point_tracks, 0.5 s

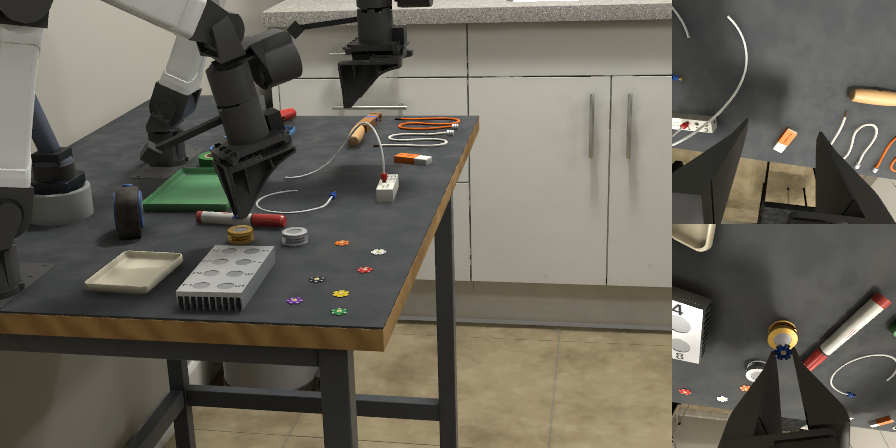R -133 -21 1531, 25 88 40, -42 -27 87, 19. L 27 -211 1843, 6 95 31, 23 -32 92, 75. Camera 501, -5 -95 -32
0: (211.4, 127.3, 1.483)
1: (242.6, 211.4, 1.514)
2: (232.7, 204.1, 1.548)
10: (347.3, 21.7, 1.805)
11: (357.6, 89.0, 1.886)
12: (345.1, 101.3, 1.799)

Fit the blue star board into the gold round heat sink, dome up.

0: (211.3, 129.6, 1.484)
1: (242.6, 213.3, 1.516)
2: (233.2, 206.3, 1.548)
